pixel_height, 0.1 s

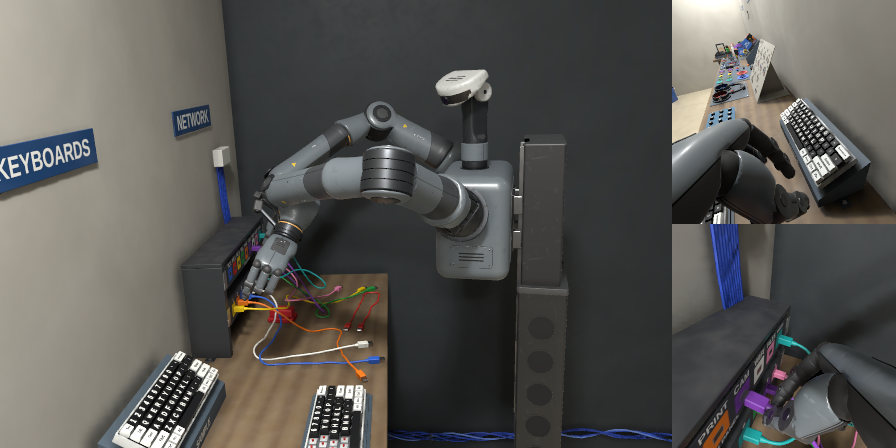R -220 474 1629, -47 88 5, 9 0 100, 0, tips 25 37 125, 24 55 124, 6 44 75, -13 40 67. L -206 453 1216, -45 89 3, 8 0 100, 9, tips 25 -28 124, 25 -64 125, 6 -43 75, -13 -40 67. Base. Camera 674, -1 25 97, 100 5 0

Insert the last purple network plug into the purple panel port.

R266246200t503521492i499483492m500500500r500500500 L251291221500500500501t500501500i500500500r500500500 B500500500
